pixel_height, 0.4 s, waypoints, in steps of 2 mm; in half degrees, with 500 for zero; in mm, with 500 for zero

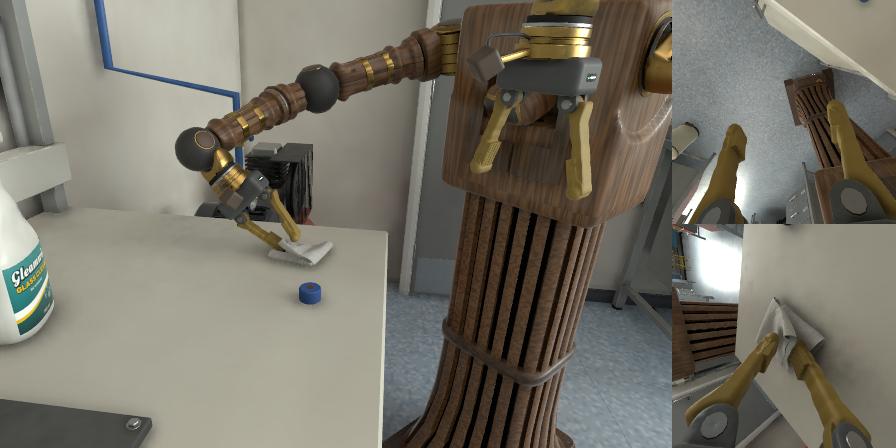R -75 320 704, 70 70 -9, -70 71 10, 15. L 215 128 473, 0 100 0, -62 0 79, 100. Camera 1230, 1 38 92, 100 -3 0

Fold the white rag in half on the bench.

R265229461505502527504 L526173551500500500500
